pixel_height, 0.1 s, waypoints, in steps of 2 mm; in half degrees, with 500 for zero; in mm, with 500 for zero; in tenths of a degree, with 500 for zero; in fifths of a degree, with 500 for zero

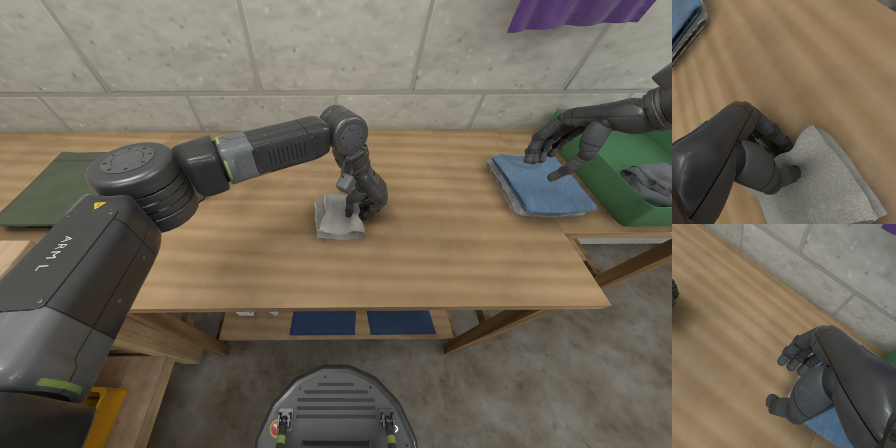R 385 309 358, -24 96 -14, -20 9 98, 40, tips 15 19 124, 21 74 125, 4 75 125, -13 75 122, -28 77 109. L 53 470 368, -29 96 1, -96 -29 5, 13, tips 15 -26 125, 21 -53 126, 4 -54 126, -12 -51 122, -28 -53 109. Base. Head 0 46. Camera 1271, 0 81 59, 100 0 0

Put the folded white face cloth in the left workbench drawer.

R543164481499500500501t500500500i500500500m500500500r500500500l500501500 L355214400500500508487t501482495i499508497m500507498r500503500l500503500 B500500500 E499500
